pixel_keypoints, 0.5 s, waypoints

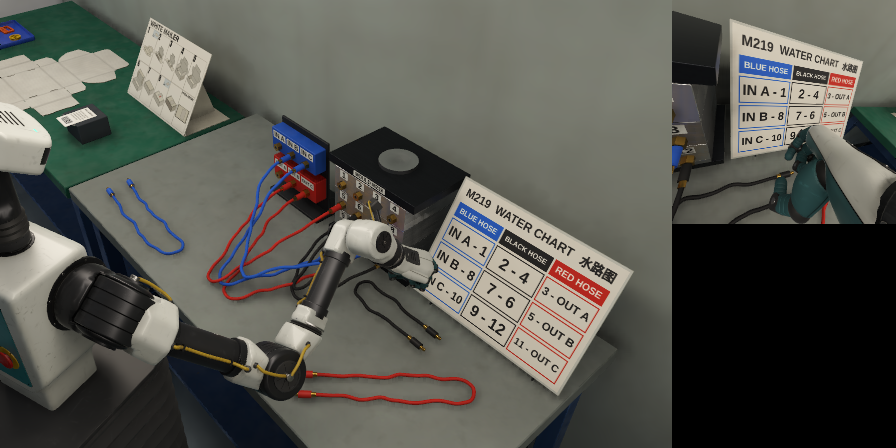R 166 122 1442, -3 55 83, 100 -4 6, 14, tips 17 26 106, 17 68 107, 6 43 75, -10 40 67, -21 39 59. Base. Camera 2010, 1 -77 -64

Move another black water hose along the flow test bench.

R567565548550619531563607543t500499500i500499500m500500500r500500500l500500500 B500500500
